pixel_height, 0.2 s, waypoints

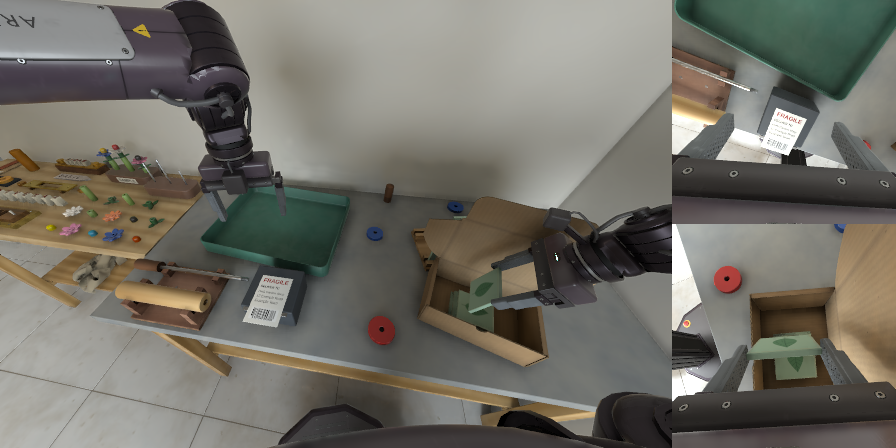R 320 391 227, -44 87 22, 44 0 90, 80. L -171 308 346, 0 100 0, 99 0 13, 110. Base. Camera 553, 0 71 71, 100 0 0

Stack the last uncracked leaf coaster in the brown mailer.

R492287135500500500494 L252211246500500500500
